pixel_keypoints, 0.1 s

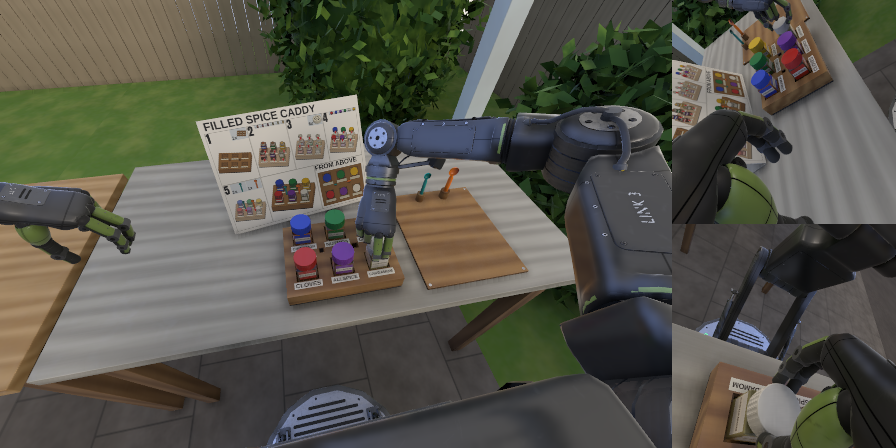R 97 46 571, 1 65 76, -13 76 -64, 43, tips 15 15 124, 24 73 125, 6 73 125, -10 42 56, -22 42 51. L -400 44 431, 0 65 76, -94 27 -23, 61, tips 15 -9 125, 24 -85 126, 6 -85 126, -10 -40 66, -21 -39 60. Base. Head -11 50. Camera 571, 0 -64 -77

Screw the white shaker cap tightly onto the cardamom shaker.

R549474506543518495539543515t500510499i499495499m500496499r500500500l500500500 L200461502233548500292526503t500500500i500500500m500499500r500500500l500500500 B500500500 E501500
